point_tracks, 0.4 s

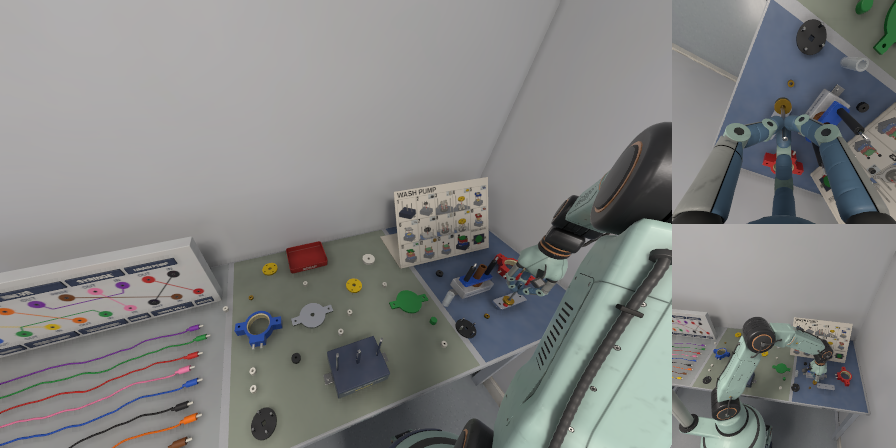R 512 178 627, 0 77 64, -31 -61 73, 1, tips 0 -8 147, 8 4 148, -8 4 147. Base. Camera 700, 0 -77 -64
0: (543.8, 258.1, 0.550)
1: (521.5, 289.9, 0.619)
2: (514.6, 283.7, 0.635)
3: (0.000, -0.008, 0.147)
4: (0.008, 0.004, 0.148)
5: (-0.008, 0.004, 0.147)
base: (0.000, 0.000, 0.000)

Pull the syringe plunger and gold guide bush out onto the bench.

0: (547.4, 289.5, 0.552)
1: (524.9, 317.7, 0.621)
2: (518.1, 311.1, 0.636)
3: (0.000, -0.002, 0.143)
4: (-0.002, 0.000, 0.143)
5: (0.002, -0.001, 0.142)
